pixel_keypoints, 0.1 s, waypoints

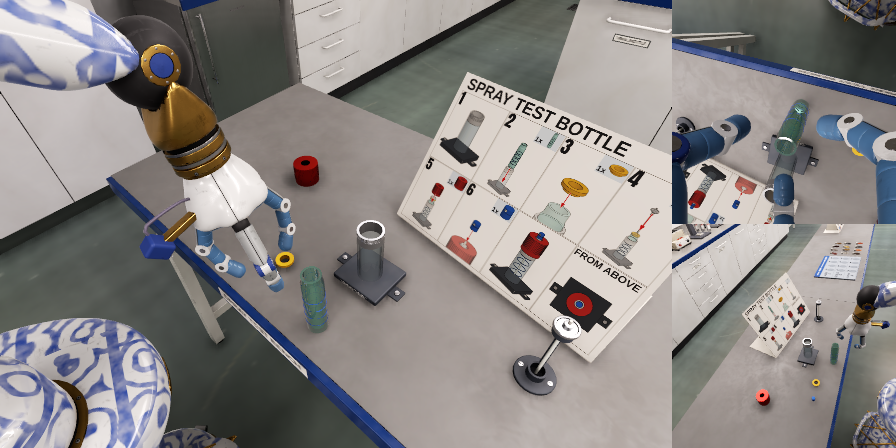R -88 48 497, 29 73 61, -42 -48 77, 59, tips 0 -38 146, 33 19 146, -32 19 146. Base. Camera 593, -4 -71 -71

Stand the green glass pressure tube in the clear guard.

R411430500448564550451494519t500501500i500500500m499500500
